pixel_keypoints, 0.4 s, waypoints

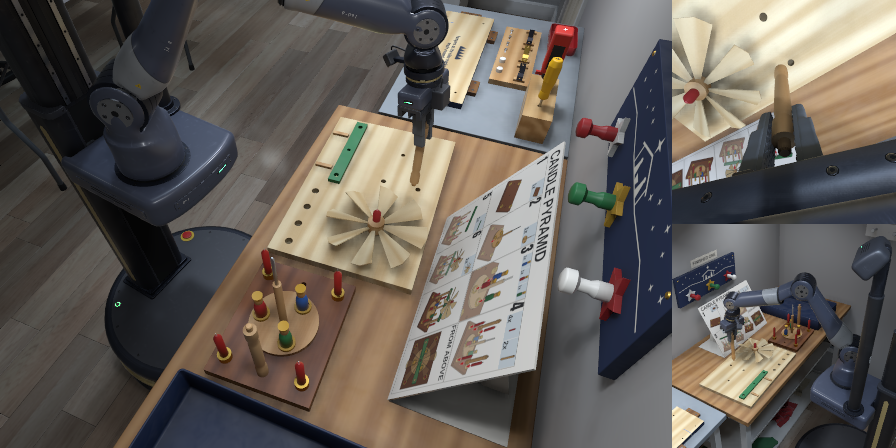R 170 -171 912, 12 70 71, 57 -63 52, 19. Base. Camera 774, 0 -64 -77

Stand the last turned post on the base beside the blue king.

R528293382529391395538378392 B500500500
